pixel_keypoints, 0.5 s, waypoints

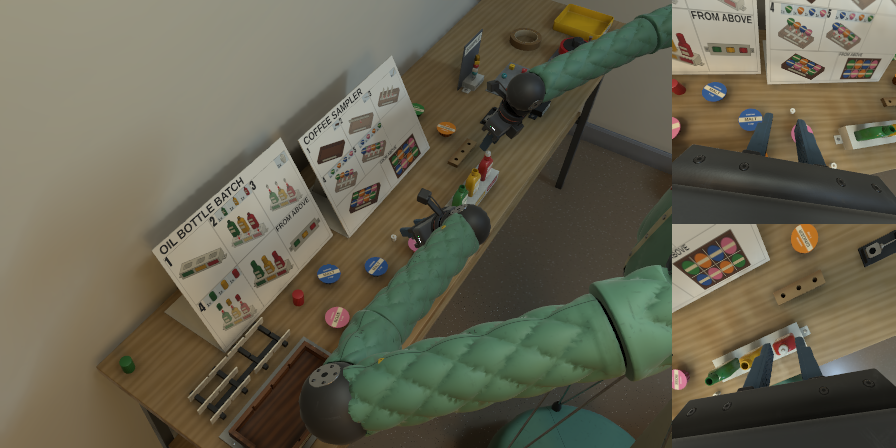R 404 -215 1670, -20 46 87, 73 -52 44, 32. L 175 9 1463, -43 2 90, 80 -46 40, 32. Base. Camera 1270, -1 -66 -75

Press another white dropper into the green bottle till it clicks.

R689306500652334502665321502 L591504588570499581555513581 B500500500
